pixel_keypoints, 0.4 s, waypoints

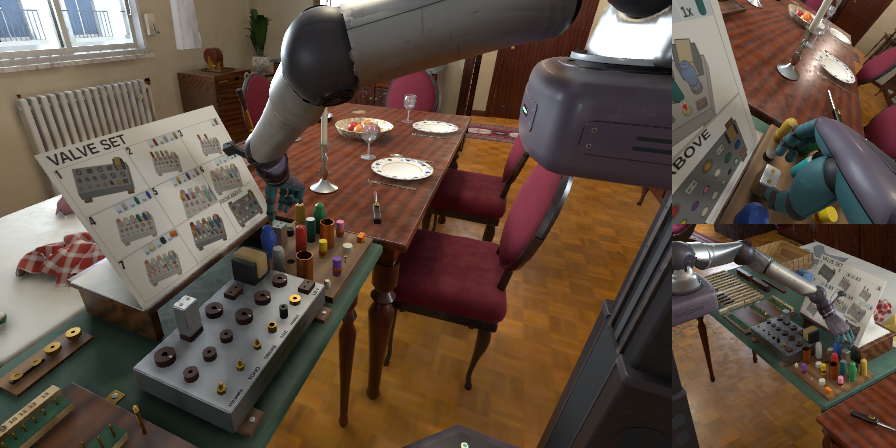R -146 -32 947, -17 82 54, 39 -45 81, 39, tips 15 20 124, 24 74 125, 6 74 125, -10 40 66, -22 40 60. Base. Camera 558, 2 -87 -49

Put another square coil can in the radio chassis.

R448440527436510523449492528t500500501i500500500m500499499r500500500l501500499
